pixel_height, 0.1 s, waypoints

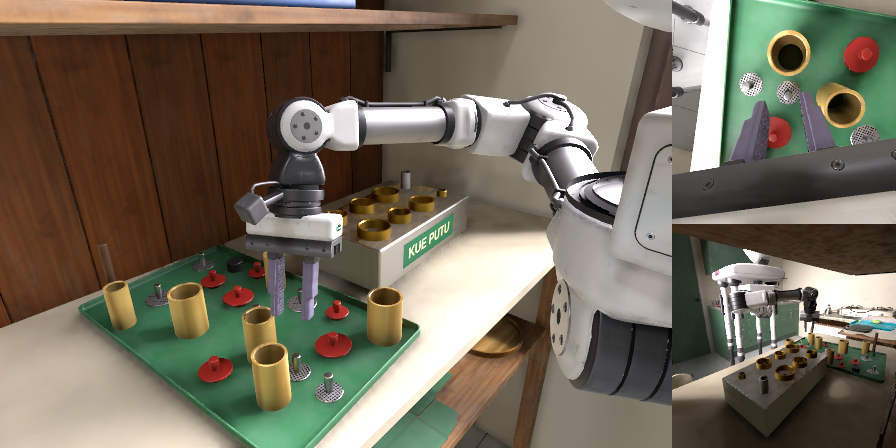R -65 310 456, -7 96 -26, -96 0 27, 30. Base. Camera 420, -1 40 92, 100 3 0

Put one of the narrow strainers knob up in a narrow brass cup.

R291310105497503501500 B500500500
